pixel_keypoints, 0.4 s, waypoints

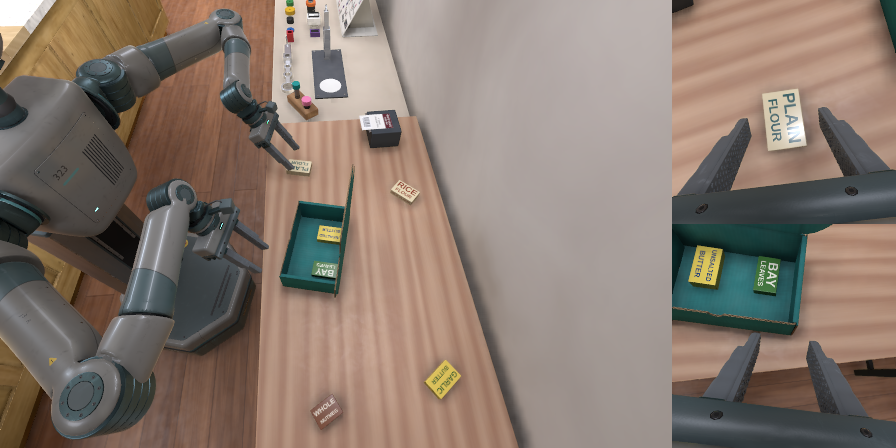R -196 85 805, 49 51 71, -16 85 -51, 55. L -149 -231 1078, 52 50 69, -14 85 -51, 81. Base. Camera 878, 0 -51 -86

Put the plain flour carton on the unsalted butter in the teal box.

R388514500 L441379542460428542466399535 B500500500
